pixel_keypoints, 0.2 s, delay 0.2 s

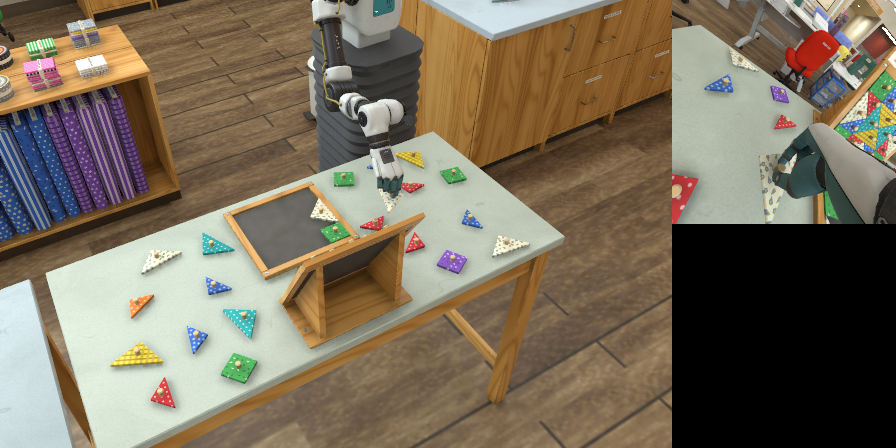R 160 -93 1727, 2 74 68, 37 62 -69, 1, tips 15 35 125, 16 59 126, 7 44 66, -10 41 59, -22 40 53. Base. Camera 1182, -2 -74 -68

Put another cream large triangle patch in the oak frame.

R544398499543446498544451501t500508498i501492498m500500500r500500501l501500501 B500500500
